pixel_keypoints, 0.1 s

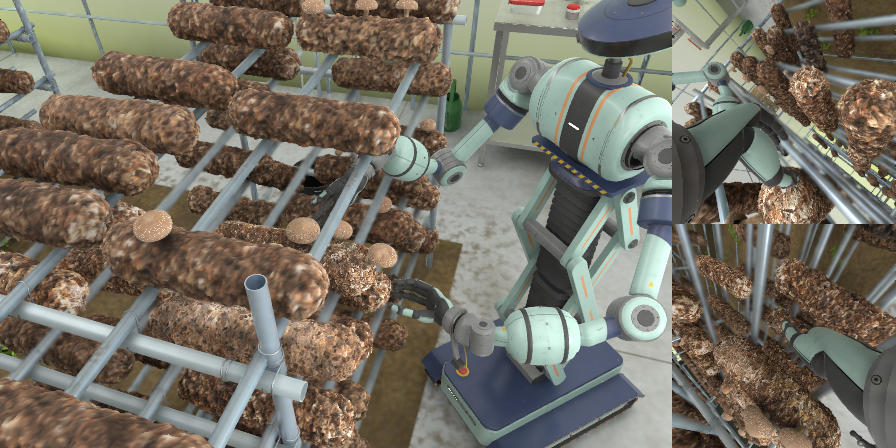R -34 -48 1403, -55 46 -70, -29 68 68, 0, tips 56 103 75, 21 108 123, 4 100 125, -13 94 121. L 142 179 1311, -97 -18 16, -22 39 -90, 52, tips 15 -14 124, 21 -80 126, 4 -81 125, -12 -81 122. Camera 2036, -6 -74 -67

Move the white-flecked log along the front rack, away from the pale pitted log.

R511441500i500500499m500501500r500500500 L606625501552622498557597503t500500500i500500500m500500500r500500500
